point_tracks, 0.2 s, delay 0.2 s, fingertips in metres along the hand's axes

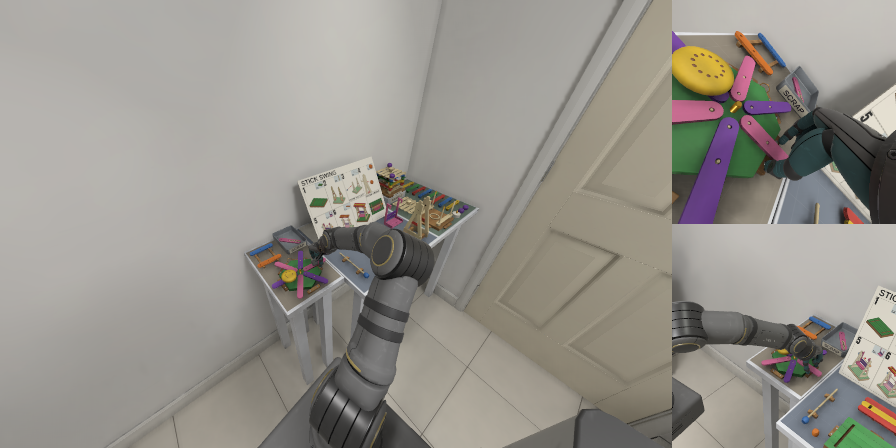R -72 145 864, 4 78 63, -62 -47 63, 17, tips 13 19 105, 13 60 105, 5 36 61. Base. Camera 1441, 0 -80 -60
0: (313.2, 237.5, 0.789)
1: (319.1, 263.3, 0.853)
2: (313.7, 257.8, 0.876)
3 thumb: (0.013, 0.019, 0.105)
4 index: (0.013, 0.060, 0.105)
5 middle: (0.005, 0.036, 0.061)
base: (0.000, 0.000, 0.000)

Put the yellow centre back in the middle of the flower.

0: (310.4, 231.1, 0.764)
1: (317.0, 259.0, 0.824)
2: (310.2, 252.2, 0.852)
3 thumb: (0.013, 0.011, 0.105)
4 index: (0.013, 0.068, 0.105)
5 middle: (0.005, 0.037, 0.062)
